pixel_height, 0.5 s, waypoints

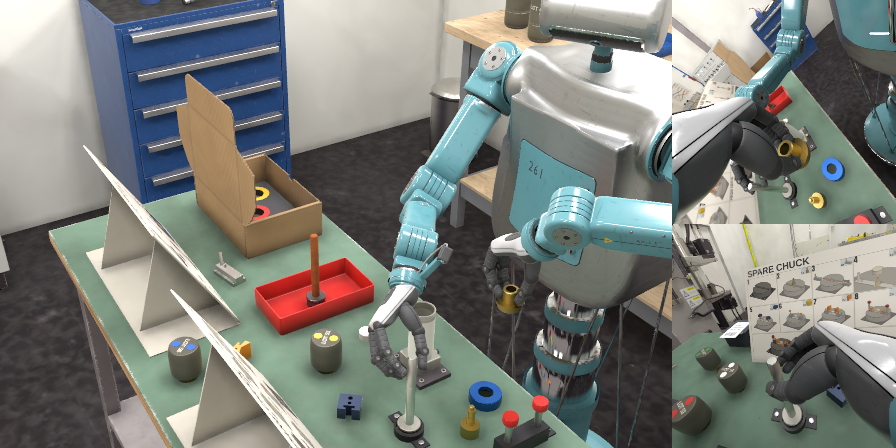R 111 906 1013, 35 60 -72, -90 0 -44, 24, tips 15 27 124, 21 65 126, 4 66 125. L 274 800 1071, 1 100 0, 59 -1 -81, 18, tips 15 -28 124, 22 -62 125, 5 -61 125. Base. Camera 1049, -1 53 85, 100 1 0

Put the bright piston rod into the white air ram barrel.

R409365144500500500484t500505500i500490500m500490500 L510290249500500500485t501488497i499509497m500503499 B500500500
